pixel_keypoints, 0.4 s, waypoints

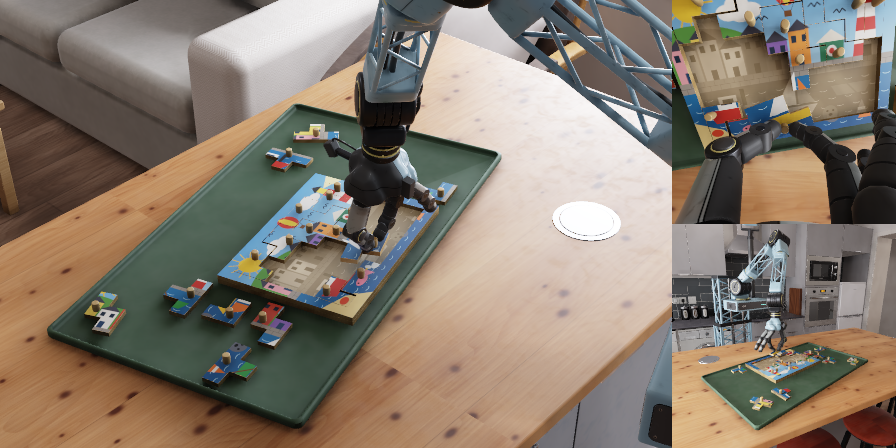R 61 18 1834, -4 73 68, 63 -51 58, 9, tips 0 -16 176, 30 116 164, 0 16 178, -30 116 164. Base. Camera 1160, -3 -81 -58

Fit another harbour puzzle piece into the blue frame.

R543437507536521510544514506t500502499m500498499r500500500 B500500500
